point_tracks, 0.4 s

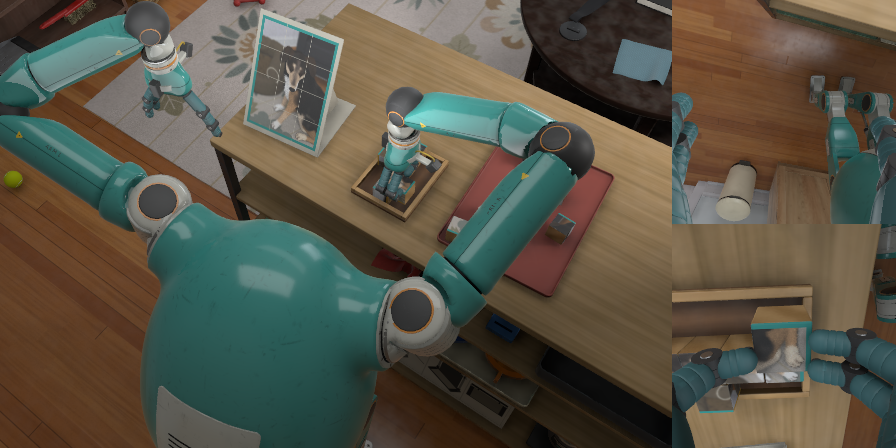R 136 -84 1342, 5 53 84, -57 71 -41, 33, tips 0 -27 130, 12 24 131, -12 24 131. L -299 -206 1253, 5 52 85, 90 34 -26, 126, tips 0 75 145, 12 -74 147, -12 -74 147. Base. Camera 1191, -5 -52 -85
0: (402.3, 146.7, 1.241)
1: (406.6, 174.4, 1.353)
2: (393.2, 191.8, 1.331)
3: (0.000, -0.027, 0.130)
4: (0.012, 0.024, 0.131)
5: (-0.012, 0.024, 0.131)
10: (165.5, 73.3, 1.151)
11: (214.1, 129.0, 1.234)
12: (151.4, 106.6, 1.273)
13: (0.000, 0.075, 0.145)
14: (0.012, -0.074, 0.147)
15: (-0.012, -0.074, 0.147)
base: (0.000, 0.000, 0.000)

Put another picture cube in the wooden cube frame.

0: (400.7, 155.3, 1.267)
1: (403.1, 184.1, 1.376)
2: (393.5, 196.4, 1.360)
3: (0.000, -0.021, 0.127)
4: (0.012, 0.020, 0.129)
5: (-0.012, 0.018, 0.129)
10: (165.5, 73.3, 1.151)
11: (214.1, 129.0, 1.234)
12: (151.3, 106.6, 1.273)
